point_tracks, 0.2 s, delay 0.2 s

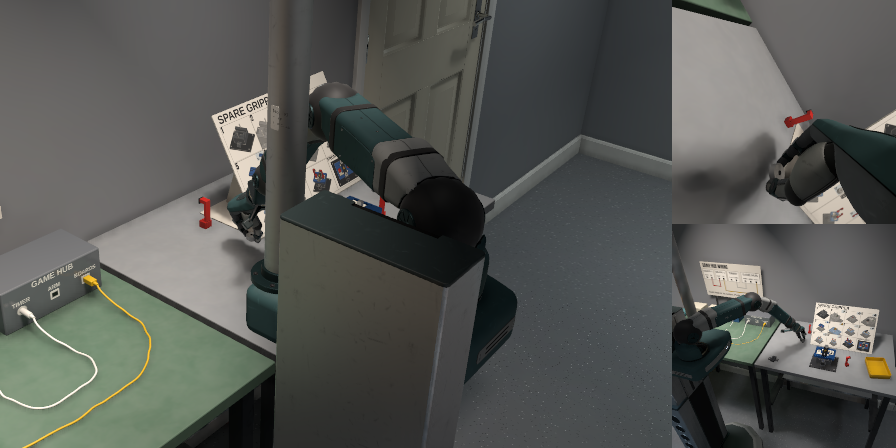R -190 23 1938, 15 71 69, -75 -37 55, 10, tips 15 28 124, 16 63 126, 7 44 67. Base. Camera 1017, 6 -87 -49
0: (237.4, 193.8, 1.856)
1: (254.5, 235.8, 1.929)
2: (245.2, 230.8, 1.946)
3: (0.015, 0.028, 0.124)
4: (0.016, 0.063, 0.126)
5: (0.007, 0.044, 0.067)
base: (0.000, 0.000, 0.000)

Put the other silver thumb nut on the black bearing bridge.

0: (261.1, 168.1, 1.836)
1: (276.6, 211.2, 1.911)
2: (270.6, 207.7, 1.923)
3: (0.016, 0.034, 0.123)
4: (0.016, 0.057, 0.124)
